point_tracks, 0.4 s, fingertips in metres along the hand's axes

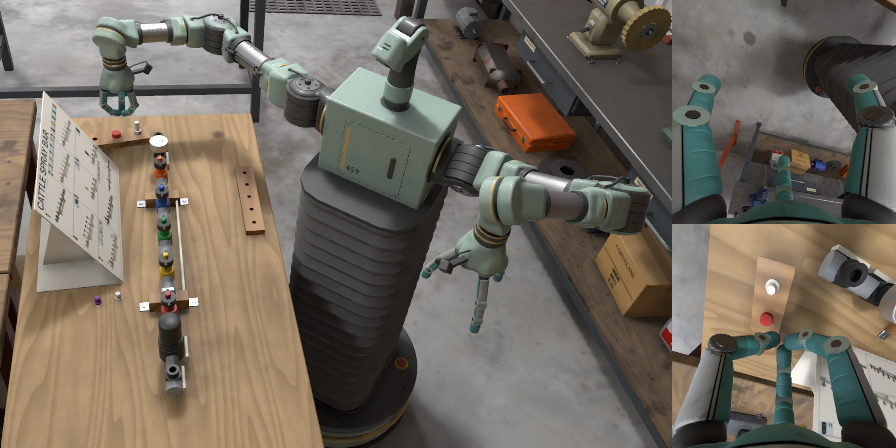R -597 -310 1842, -12 71 70, 12 71 -70, 4, tips 0 -14 141, 7 4 139, -7 4 139. L 248 127 1258, -13 70 70, -88 -40 24, 142, tips 0 82 147, 71 -41 147, -71 -41 147. Base. Camera 2154, 13 -70 -70
0: (115.5, 74.1, 1.758)
1: (120.8, 108.8, 1.850)
2: (119.9, 113.9, 1.833)
3 thumb: (0.000, -0.014, 0.141)
4 index: (0.007, 0.004, 0.139)
5 middle: (-0.007, 0.004, 0.139)
10: (483.7, 247.2, 1.174)
11: (426.7, 271.8, 1.278)
12: (506.1, 308.5, 1.238)
13 thumb: (0.000, 0.082, 0.147)
14 index: (0.071, -0.041, 0.147)
15 middle: (-0.071, -0.041, 0.147)
base: (0.000, 0.000, 0.000)

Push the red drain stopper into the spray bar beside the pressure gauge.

0: (110.5, 88.7, 1.812)
1: (116.1, 118.2, 1.916)
2: (114.0, 130.1, 1.877)
3 thumb: (0.000, -0.026, 0.147)
4 index: (0.022, 0.013, 0.146)
5 middle: (-0.023, 0.013, 0.146)
10: (483.9, 247.2, 1.173)
11: (426.8, 271.7, 1.277)
12: (506.2, 308.4, 1.238)
